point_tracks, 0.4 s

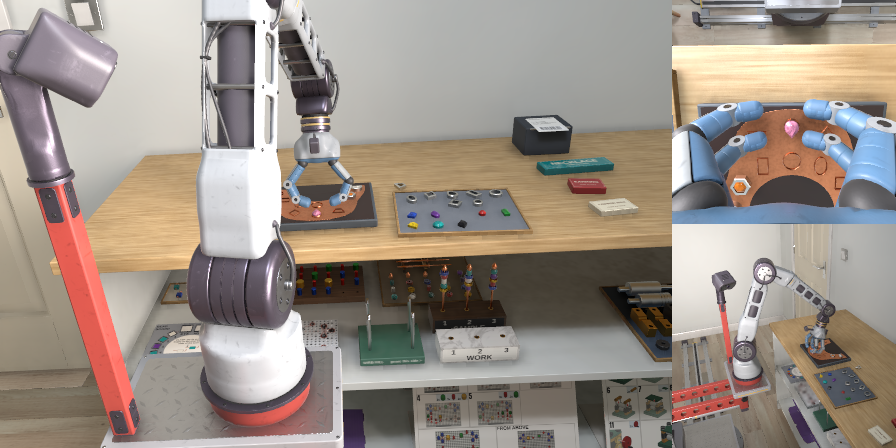R -32 -35 1125, 5 99 13, -100 5 0, 37, tips 18 -27 130, 18 26 130, -18 27 131, -18 -27 131. Base. Camera 518, -5 -89 -45
0: (315.8, 146.0, 1.109)
1: (333.3, 204.8, 1.125)
2: (305.2, 206.4, 1.125)
3: (0.018, -0.027, 0.130)
4: (0.018, 0.026, 0.130)
5: (-0.018, 0.027, 0.131)
6: (-0.018, -0.027, 0.131)
base: (0.000, 0.000, 0.000)

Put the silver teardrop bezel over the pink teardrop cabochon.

0: (357.1, 132.7, 1.127)
1: (376.3, 189.8, 1.145)
2: (349.0, 192.8, 1.139)
4: (0.018, 0.027, 0.130)
5: (-0.018, 0.028, 0.131)
